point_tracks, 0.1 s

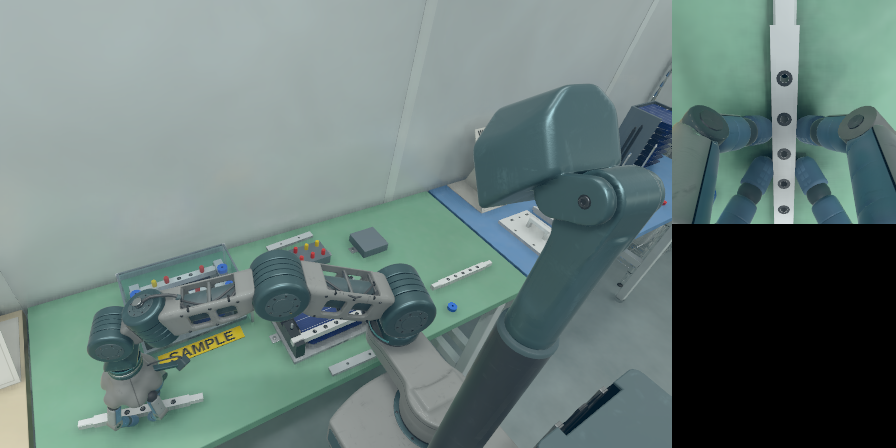R -402 383 891, -10 76 65, -46 54 -71, 31, tips 0 -25 158, 25 0 158, 0 25 158, -24 0 158. Base. Camera 921, 10 -76 -64
0: (129.7, 376.7, 0.813)
1: (151.1, 396.9, 0.909)
2: (132.1, 417.6, 0.873)
3: (0.000, -0.025, 0.158)
4: (0.025, 0.000, 0.158)
5: (0.000, 0.025, 0.158)
6: (-0.024, 0.000, 0.158)
base: (0.000, 0.000, 0.000)

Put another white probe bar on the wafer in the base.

0: (129.8, 377.0, 0.814)
1: (147.8, 400.9, 0.902)
2: (136.0, 413.8, 0.880)
3: (0.000, -0.014, 0.154)
4: (0.010, 0.000, 0.152)
5: (0.000, 0.011, 0.152)
6: (-0.013, 0.000, 0.152)
